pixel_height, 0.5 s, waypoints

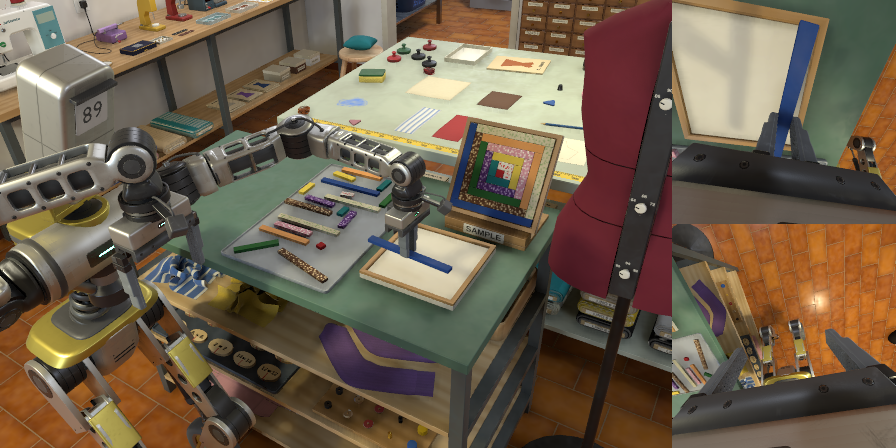R -300 558 709, 0 100 0, -57 0 -82, 110. L 99 830 1103, 0 100 0, -63 0 -78, 18. Base. Camera 927, -4 56 83, 100 8 0

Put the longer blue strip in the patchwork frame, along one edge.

L411250098500491500482
